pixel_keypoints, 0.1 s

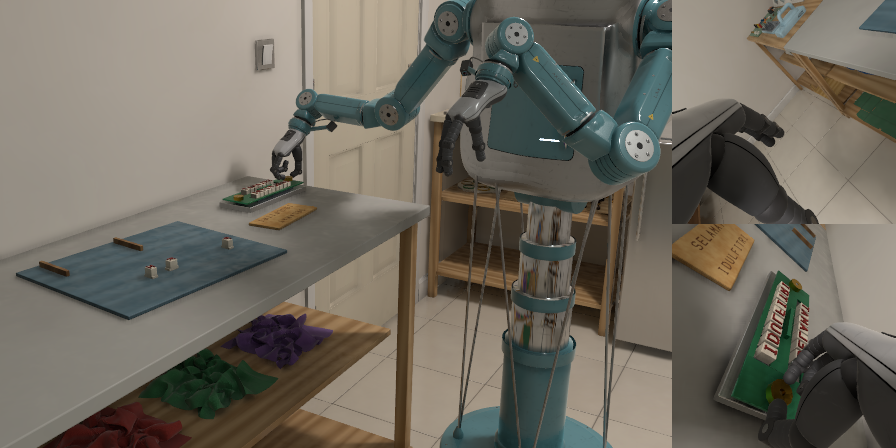R -134 -121 2105, 0 95 30, -73 21 -65, 10, tips 17 29 106, 18 64 107, 7 44 72. L 218 -109 1319, 0 95 31, 67 -23 71, 96, tips 15 12 123, 21 -106 124, 4 -106 125. Base. Camera 1406, 0 -95 -31

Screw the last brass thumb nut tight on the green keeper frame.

R450370500454434497447434504t501506498i500496499m500500497 L628300500 B500500500
